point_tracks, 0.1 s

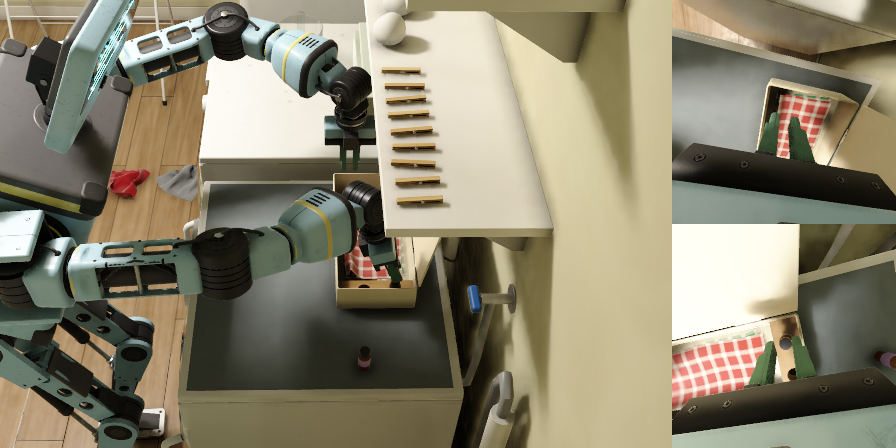R 122 95 1656, 32 65 69, 2 73 -69, 23. L 30 -135 1820, -1 69 73, 100 -1 2, 15. Base. Camera 1359, 2 -69 -73
0: (378.1, 231.9, 1.573)
1: (394.0, 261.5, 1.671)
2: (395.5, 277.7, 1.641)
10: (349.5, 120.8, 1.733)
11: (356.2, 162.6, 1.820)
12: (340.8, 162.7, 1.819)
base: (0.000, 0.000, 0.000)

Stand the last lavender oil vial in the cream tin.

0: (376.2, 227.6, 1.547)
1: (392.4, 257.9, 1.645)
2: (393.9, 274.4, 1.616)
10: (349.5, 120.8, 1.733)
11: (356.1, 162.5, 1.820)
12: (340.7, 162.6, 1.819)
